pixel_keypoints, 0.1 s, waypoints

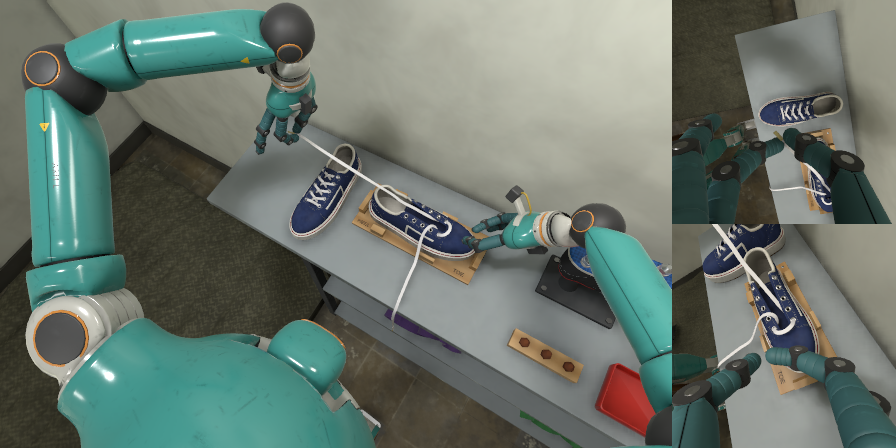R 291 17 813, -43 5 90, 78 -48 40, 30, tips 0 -32 145, 12 -8 133, -12 37 146. L -79 -176 751, -7 32 94, 74 -62 26, 30, tips 0 8 145, 12 -71 148, -12 -7 145. Base. Camera 1693, -10 -42 -90

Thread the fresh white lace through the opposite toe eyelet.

R692506500634518502648503499t500500500i500500500m500501500 L451294496463346495445366497t500500500i500501500m500500500 B500500500
